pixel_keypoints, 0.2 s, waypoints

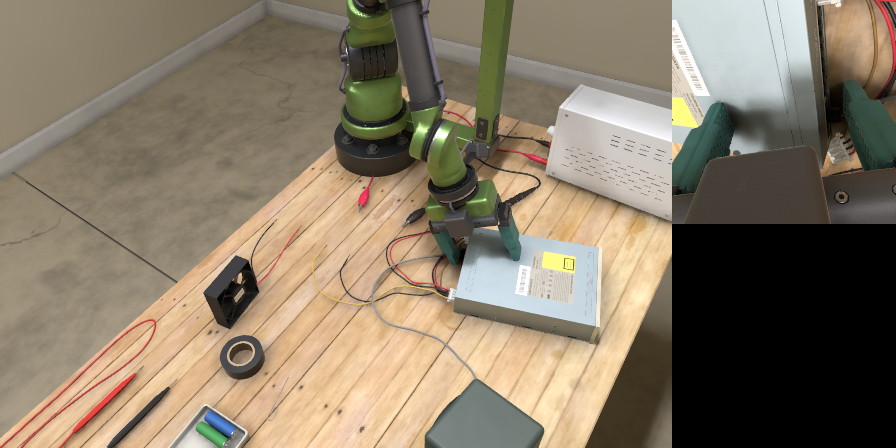R 229 43 838, 45 71 54, -83 11 55, 87. Camera 1444, -11 -70 -71

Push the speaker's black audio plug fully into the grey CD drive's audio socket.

R622459506678540509619547501
